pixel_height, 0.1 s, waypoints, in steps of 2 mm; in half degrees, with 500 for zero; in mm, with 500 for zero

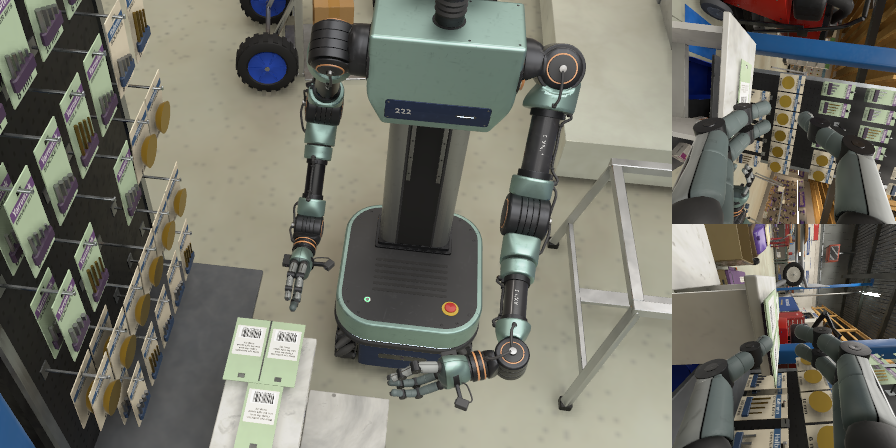R -78 1522 1068, -14 0 -99, 0 -100 0, 23, tips 0 -21 145, 12 19 147, -12 19 147. L 143 1369 763, -98 15 -15, -13 -99 -8, 28, tips 0 24 146, 12 -22 147, -12 -22 147. Camera 1741, 1 76 65, 100 -2 0

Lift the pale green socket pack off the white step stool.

R290317098500500500499t500500500i500500500m500500500 L395381186500499500500t500500500i500500500m500500500
